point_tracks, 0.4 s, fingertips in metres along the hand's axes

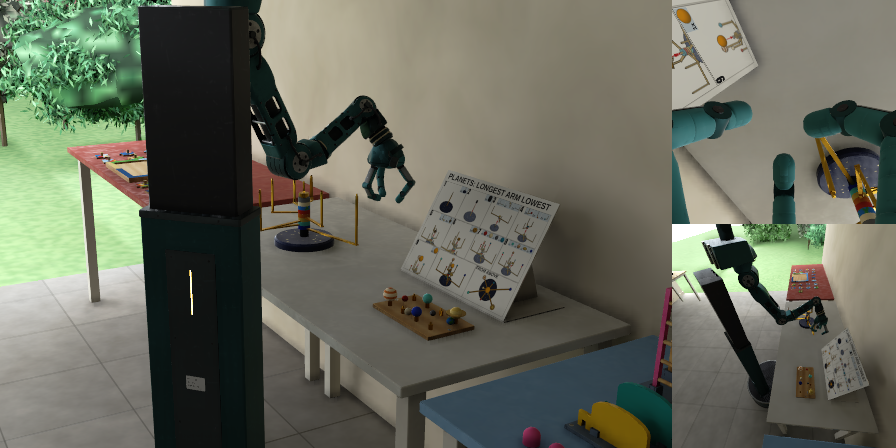R 130 -65 2263, -1 96 28, -94 -10 33, 43, tips 0 -37 144, 22 13 137, -24 14 137. Base. Camera 769, 0 -96 -28
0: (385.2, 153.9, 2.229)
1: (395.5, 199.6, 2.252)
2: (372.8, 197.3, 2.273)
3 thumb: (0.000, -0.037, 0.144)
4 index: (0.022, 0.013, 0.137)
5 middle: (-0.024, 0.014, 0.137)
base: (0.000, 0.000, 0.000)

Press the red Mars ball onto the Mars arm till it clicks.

0: (390.2, 178.4, 2.161)
1: (397.5, 225.3, 2.183)
2: (380.9, 222.7, 2.206)
3 thumb: (0.000, -0.024, 0.136)
4 index: (0.018, 0.010, 0.137)
5 middle: (-0.017, 0.010, 0.137)
